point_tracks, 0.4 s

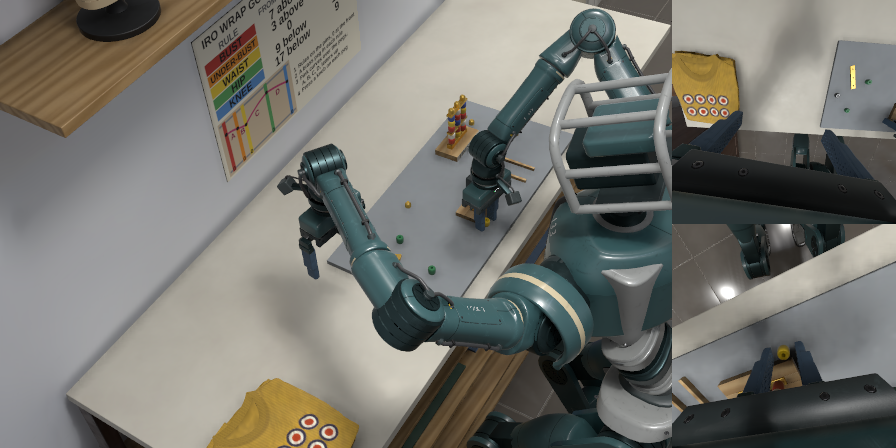R 328 -9 1986, 10 68 72, -69 57 -44, 31. L 1 49 1624, 10 69 72, 68 -58 46, 110. Base. Camera 2289, -10 -69 -72
0: (486.1, 179.4, 1.899)
1: (492.2, 212.3, 1.997)
2: (477.8, 225.4, 1.975)
10: (328.5, 203.2, 1.538)
11: (359.7, 229.3, 1.654)
12: (310.5, 272.2, 1.594)
base: (0.000, 0.000, 0.000)

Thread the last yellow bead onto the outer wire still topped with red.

0: (486.0, 179.3, 1.899)
1: (487.9, 216.2, 1.990)
2: (482.2, 221.4, 1.981)
